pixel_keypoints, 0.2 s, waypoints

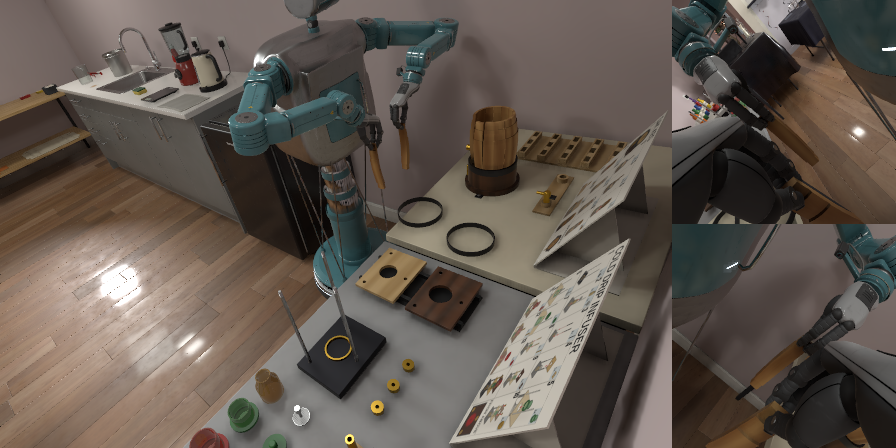R 121 -260 1293, 25 75 61, 67 -59 45, 3, tips 15 37 124, 24 55 126, 6 55 125. L 227 -346 1368, 17 81 56, 67 -51 53, 3, tips 15 -38 124, 23 -55 125, 6 -55 125. Base. Camera 1575, -21 -77 -60

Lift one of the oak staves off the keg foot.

R528332499534382501537380497t510550463i493470482m498475483 L561299499565350497563352501t509451465i494529482m498526484 B494516487
